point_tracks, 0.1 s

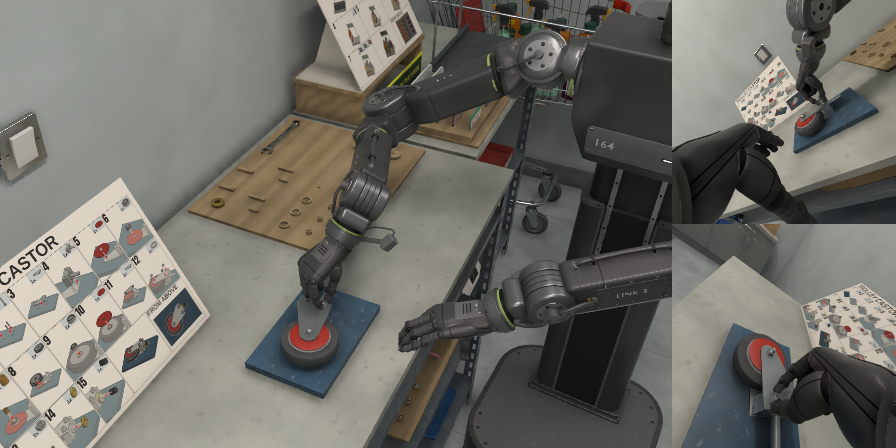R -23 134 1249, 0 79 61, -81 36 -46, 1, tips 11 29 105, 17 48 106, 5 38 59, -8 34 54, -18 35 47. L 152 189 1104, -29 74 61, 95 30 9, 81, tips 13 10 103, 18 -89 104, 3 -90 105, -11 -90 102, -24 -88 86. Base. Camera 938, 0 -79 -61
0: (320.8, 246.5, 1.176)
1: (326.6, 296.9, 1.254)
2: (316.7, 301.9, 1.244)
3: (0.011, 0.029, 0.105)
4: (0.017, 0.048, 0.106)
5: (0.005, 0.038, 0.059)
6: (-0.008, 0.034, 0.054)
7: (-0.018, 0.035, 0.047)
10: (464.4, 292.3, 1.031)
11: (463.7, 354.0, 1.108)
12: (402.7, 335.8, 1.099)
13: (0.013, 0.010, 0.103)
14: (0.018, -0.089, 0.104)
15: (0.003, -0.090, 0.105)
16: (-0.011, -0.090, 0.102)
17: (-0.024, -0.088, 0.086)
base: (0.000, 0.000, 0.000)

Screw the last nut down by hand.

0: (320.8, 246.8, 1.176)
1: (326.4, 297.3, 1.254)
2: (317.0, 301.9, 1.245)
3: (0.019, 0.046, 0.098)
4: (0.017, 0.033, 0.099)
10: (464.4, 292.3, 1.031)
11: (463.6, 354.0, 1.108)
12: (402.7, 335.8, 1.099)
